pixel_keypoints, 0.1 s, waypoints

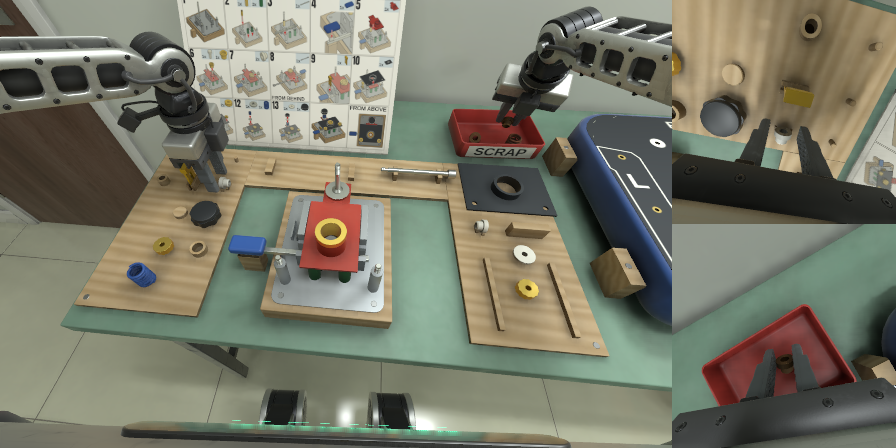R 370 -228 632, 15 21 97, 93 30 -21, 22. L -226 -88 556, 0 58 82, 10 -81 58, 36. Base. Head 2 55. Camera 432, 0 -57 -82

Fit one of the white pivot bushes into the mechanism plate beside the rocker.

R693299532662351523671353530 L357355517387418514377450515 B500500500 E505496
